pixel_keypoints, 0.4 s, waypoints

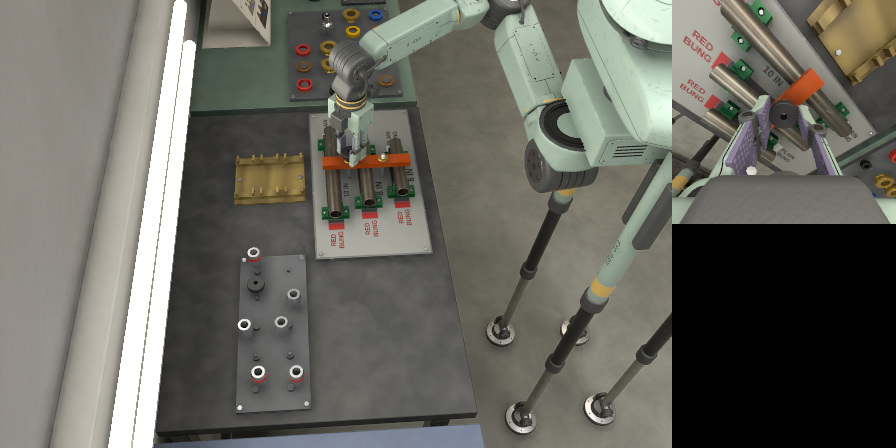R 30 -164 1460, 0 60 80, -75 -53 40, 34. Base. Camera 1165, -1 -60 -80

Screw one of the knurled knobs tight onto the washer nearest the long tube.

R513330500527391506498388494 B500500500
